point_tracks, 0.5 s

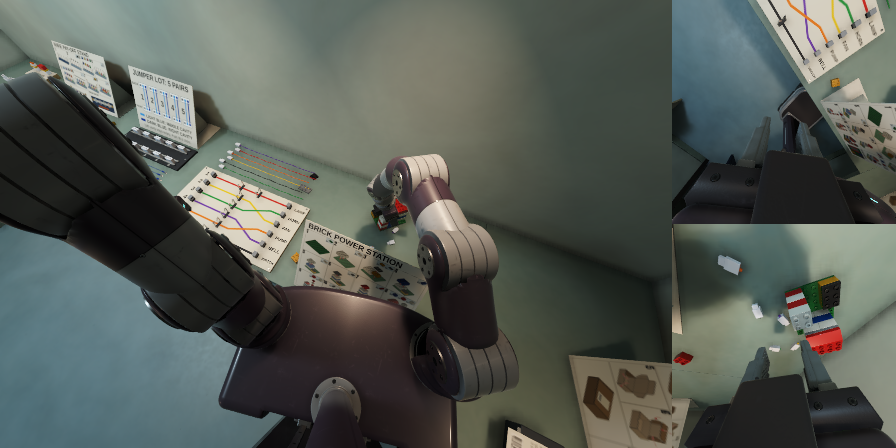R 215 -26 926, 36 38 85, -22 -85 48, 46. L -362 31 588, 0 50 87, 95 -27 15, 38. Base. Head 12 60. Camera 926, 0 -50 -87
0: (385.3, 202.0, 0.824)
1: (393.9, 223.7, 0.910)
2: (388.2, 209.2, 0.942)
10: (154.2, 208.8, 0.484)
11: (198.8, 232.7, 0.593)
12: (173.7, 239.2, 0.584)
base: (0.000, 0.000, 0.000)
head: (0.208, 1.047)

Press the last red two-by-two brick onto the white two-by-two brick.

0: (401.7, 218.2, 0.795)
1: (407.8, 243.1, 0.871)
2: (407.4, 227.1, 0.904)
10: (154.5, 208.6, 0.484)
11: (199.0, 232.5, 0.593)
12: (174.0, 239.0, 0.584)
